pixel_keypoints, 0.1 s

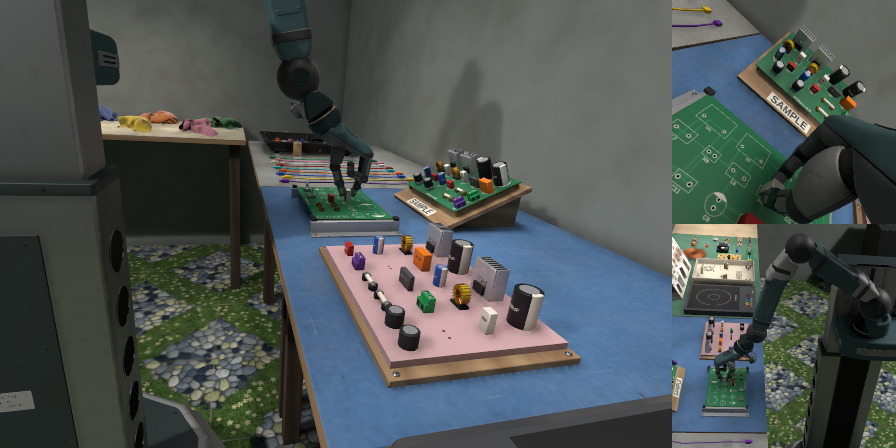R 26 -68 789, -7 94 34, 98 0 21, 0, tips 15 35 124, 16 56 126, 7 45 64. Base. Camera 1044, 8 -94 -33

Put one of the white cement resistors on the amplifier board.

R517362501508450502516450500t501506499i501494498m500500500 B500500500
